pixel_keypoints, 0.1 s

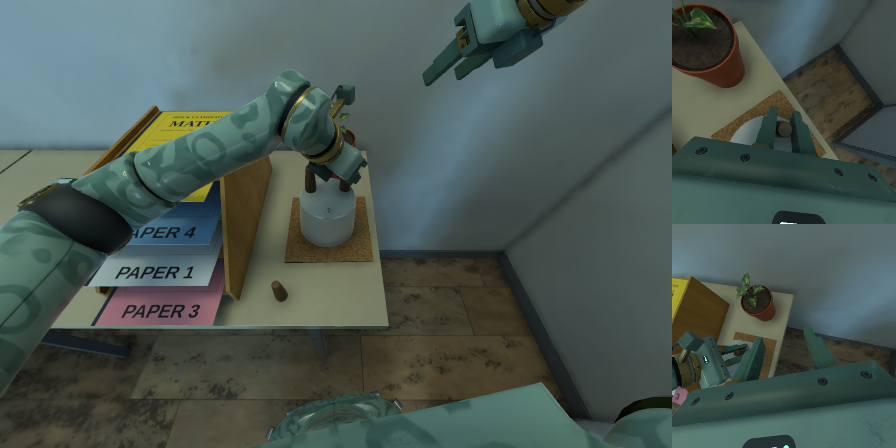R 176 -239 352, -28 0 96, 91 -32 27, 55. L 30 -105 472, 38 16 91, 70 60 -40, 19. Base. Head -10 53. Camera 454, 0 -60 -80

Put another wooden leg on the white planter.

R695163502 L490387505518430511511423495 B500500500
